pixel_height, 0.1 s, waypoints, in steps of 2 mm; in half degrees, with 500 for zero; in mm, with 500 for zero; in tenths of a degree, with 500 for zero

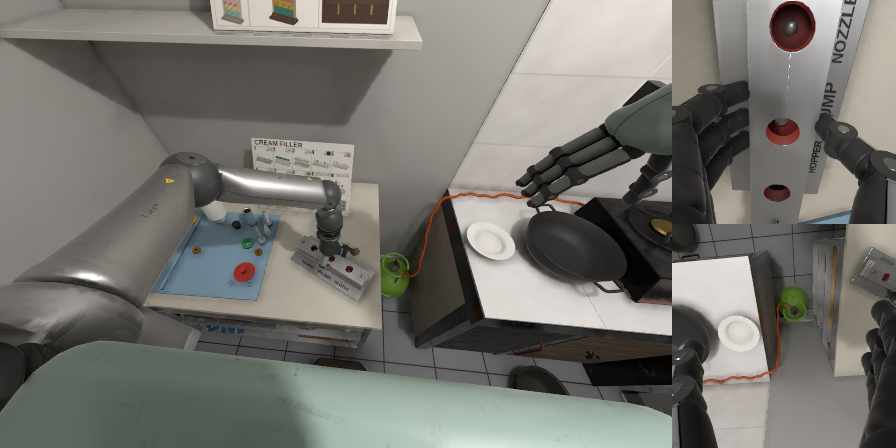R 376 244 243, 0 100 0, -99 0 10, 126, tips 0 -75 145, 23 74 147, 0 74 147, -23 74 147. L -12 714 377, 3 100 -2, -55 0 -84, 48, tips 0 33 144, 23 -33 146, 0 -33 146, -23 -33 147. Base. Camera 1604, 0 80 60, 100 0 0

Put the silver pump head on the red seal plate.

R583190680500500500500t500500500i500500500m500500500r500500500 L332259444499500500501t500501500i500499500m500499500r500499500 B500500500
